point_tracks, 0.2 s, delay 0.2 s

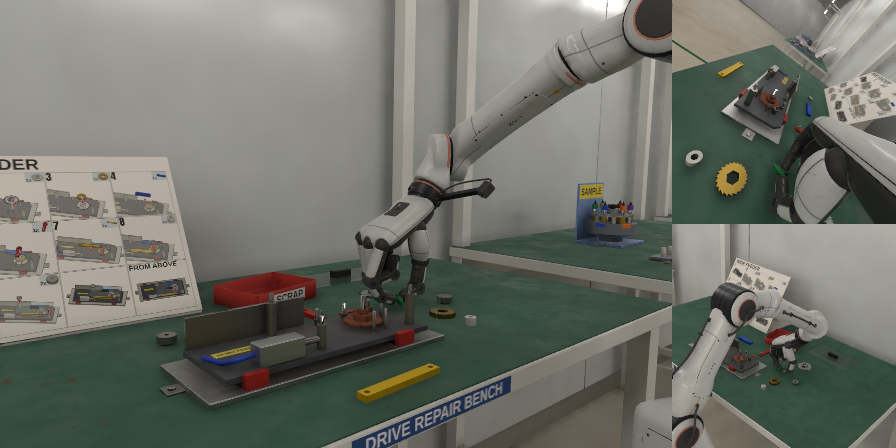R 104 140 951, -1 99 11, -85 5 -52, 1, tips 24 49 155, 26 80 157, 9 63 93, -14 59 83, -31 58 75. Camera 259, 0 -99 -12
0: (395.3, 235.1, 0.938)
1: (398.7, 302.0, 0.957)
2: (389.4, 303.5, 0.946)
3: (0.024, 0.049, 0.155)
4: (0.026, 0.080, 0.157)
5: (0.009, 0.063, 0.093)
6: (-0.014, 0.059, 0.083)
7: (-0.031, 0.058, 0.075)

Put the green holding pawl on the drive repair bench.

0: (394.9, 243.5, 0.940)
1: (398.2, 310.1, 0.958)
2: (389.1, 311.6, 0.948)
3: (0.025, 0.052, 0.154)
4: (0.026, 0.076, 0.155)
5: (0.009, 0.062, 0.094)
6: (-0.014, 0.059, 0.084)
7: (-0.030, 0.058, 0.076)
